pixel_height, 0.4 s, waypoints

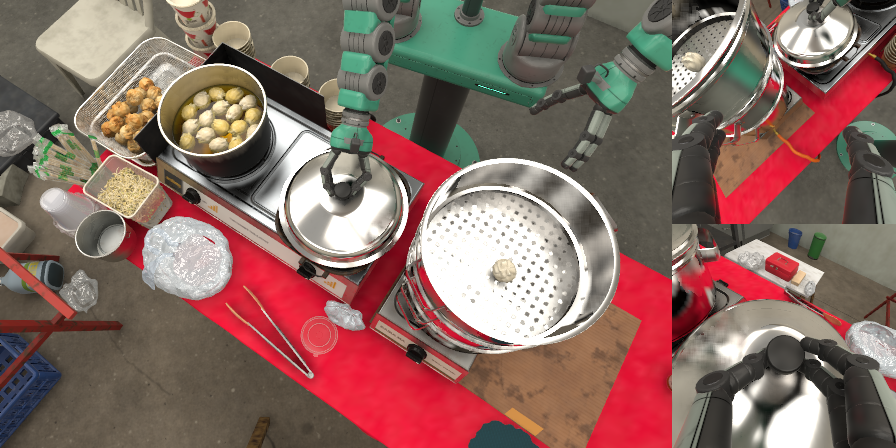R -17 888 411, -19 64 -75, -97 -22 5, 21, tips 0 -19 145, 12 25 146, -12 13 148. L 387 722 444, -50 81 -30, -18 24 95, 126, tips 0 75 145, 12 -74 147, -12 -74 147. Camera 1135, -3 94 35, 100 4 0

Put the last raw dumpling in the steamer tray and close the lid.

R341184274500500499481t500512496i500492498m500486495 L553133413
